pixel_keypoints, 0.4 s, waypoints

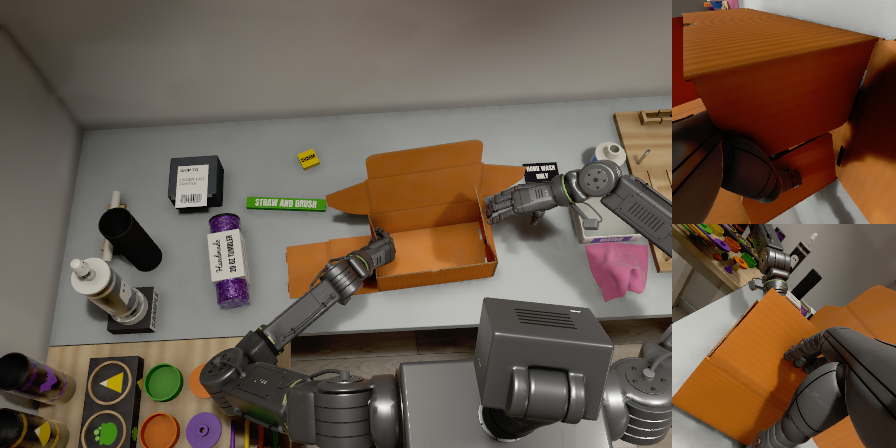R 374 -7 1258, -18 42 89, -98 -6 -17, 81, tips 13 -10 103, 18 88 105, 4 90 105, -10 90 102, -24 88 85. L 96 41 1382, -7 -46 89, -100 7 -4, 0, tips 12 -32 104, 17 -42 106, 3 -41 104, -10 -38 102, -23 -39 92. Base. Camera 2113, -5 -42 -91

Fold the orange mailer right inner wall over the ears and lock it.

R669475537667513533624509533t501500500i500501500m500500500r500499500l500501499 L547566502535525501544525501t501471485i500520490m501504498r501505497l500500500 B500500500
